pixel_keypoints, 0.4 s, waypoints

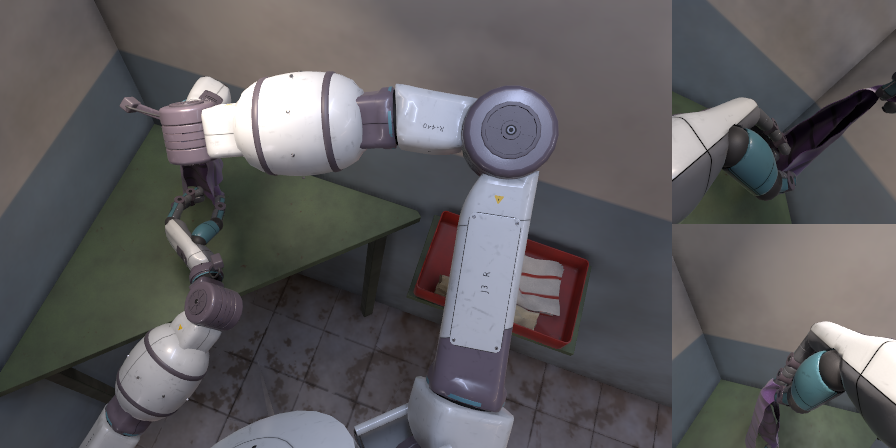R -264 -189 1080, -38 23 90, 42 -82 39, 0, tips 21 46 154, 31 63 155, 7 65 157. L -272 -52 1224, 30 -73 61, 95 28 -14, 28, tips 22 -34 153, 30 -82 154, 6 -83 155. Base. Camera 1286, 0 -43 -90

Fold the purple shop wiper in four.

R370308500t504531488i498480491m500486493 L349515510386458509363448509t500500500 B500500500
